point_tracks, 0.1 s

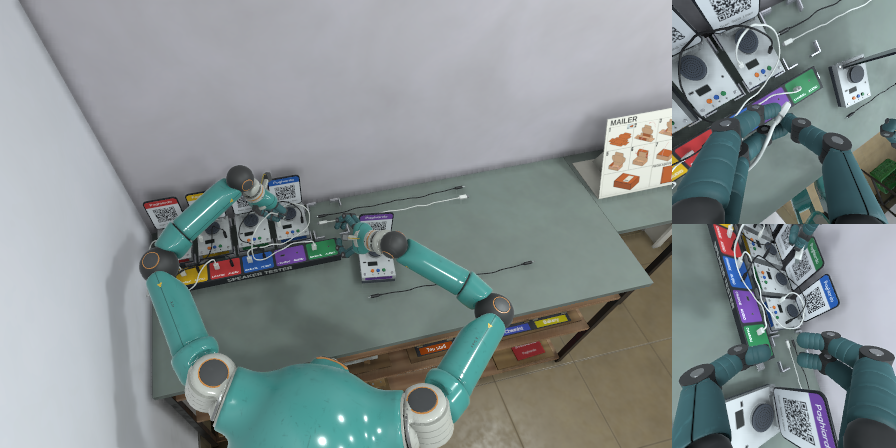R 5 28 1419, -63 -11 77, 9 -99 -7, 25, tips 0 -21 129, 12 20 131, -12 20 131. L -176 -25 1442, 32 40 86, 91 12 -40, 0, tips 0 5 145, 12 -11 147, -12 -2 144. Base. Camera 1388, -1 -59 -80
0: (363.5, 237.8, 1.326)
1: (336.0, 239.8, 1.420)
2: (337.3, 225.0, 1.417)
3: (0.000, -0.021, 0.129)
4: (0.012, 0.020, 0.131)
5: (-0.012, 0.020, 0.131)
10: (259.3, 197.3, 1.339)
11: (280.2, 215.2, 1.438)
12: (274.5, 214.5, 1.446)
13: (0.000, 0.005, 0.145)
14: (0.012, -0.011, 0.147)
15: (-0.012, -0.002, 0.144)
base: (0.000, 0.000, 0.000)

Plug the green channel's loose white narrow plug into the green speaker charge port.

0: (368.7, 242.1, 1.317)
1: (340.6, 243.9, 1.411)
2: (342.0, 229.0, 1.408)
5: (-0.012, 0.021, 0.131)
10: (255.2, 197.3, 1.361)
11: (271.5, 216.3, 1.464)
12: (265.9, 214.7, 1.471)
13: (0.000, -0.007, 0.139)
14: (0.012, 0.004, 0.141)
15: (-0.012, 0.003, 0.142)
